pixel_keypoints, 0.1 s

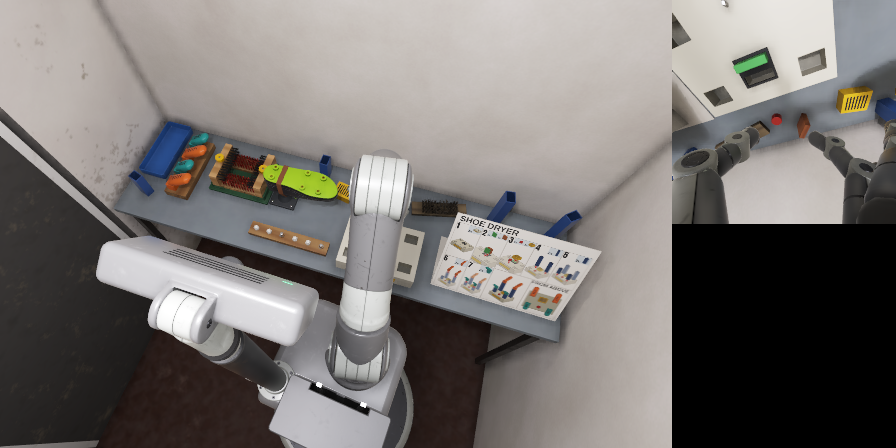R 165 -67 1356, 14 19 97, -78 -58 23, 66, tips 0 -46 175, 30 125 157, 0 44 178, -30 125 157. Base. Camera 1368, -1 -44 -90

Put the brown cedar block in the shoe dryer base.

R551445506562470508536452504t500500500i500500500m500500500r500499500 B500500500
